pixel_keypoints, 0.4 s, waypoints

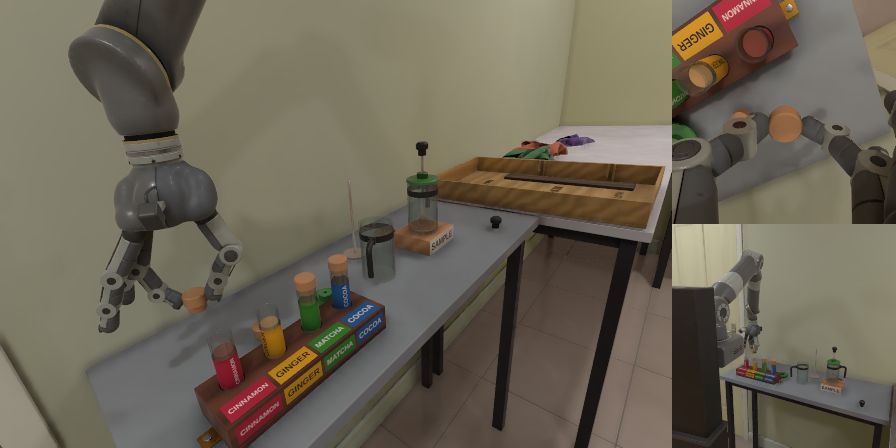R -194 90 458, 8 93 37, -97 16 -19, 25, tips 0 -24 175, 30 97 176, 0 24 178, -30 96 175. Base. Camera 382, -10 -93 -36

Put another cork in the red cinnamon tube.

R348471357386609366360616375t500514495i500498500m500477491r500498501 B500500500
